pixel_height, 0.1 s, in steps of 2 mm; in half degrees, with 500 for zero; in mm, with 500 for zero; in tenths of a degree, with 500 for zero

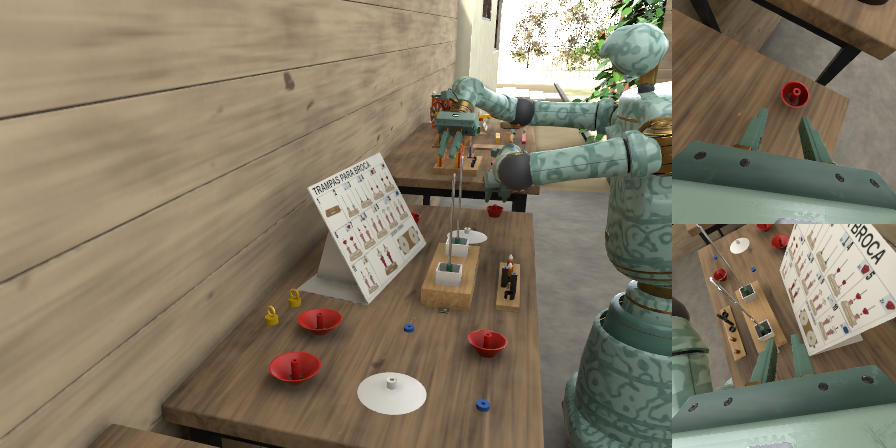R 299 316 1496, -36 73 -58, -84 1 54, 21. L 504 511 1704, 1 76 65, 100 1 -3, 44. Base. Camera 1344, -1 33 95, 100 2 0

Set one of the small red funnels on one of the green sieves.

R446152514 L497193418504502500500 B500500500
